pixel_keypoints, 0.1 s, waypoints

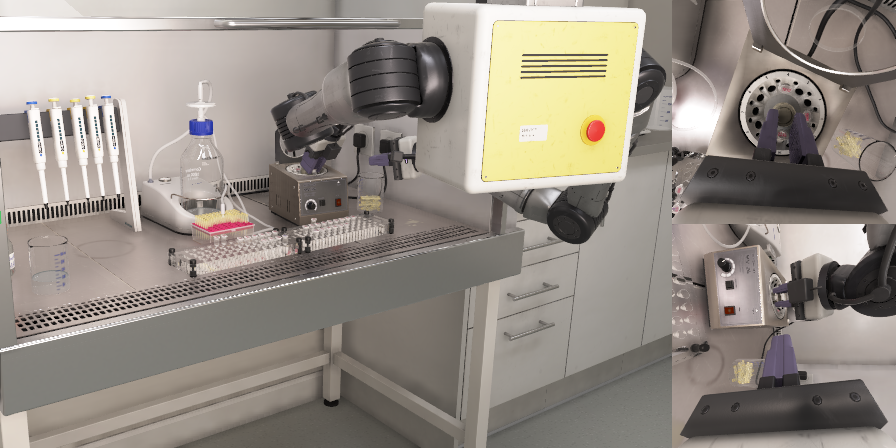R 97 -153 1928, -89 3 45, -13 -97 -20, 0. L -61 -147 1997, -38 70 60, 72 -19 67, 17. Base. Camera 550, 3 -96 -28

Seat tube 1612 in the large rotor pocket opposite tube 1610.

R586398500541411500539395499 L493354500481409501468412499 B500500500
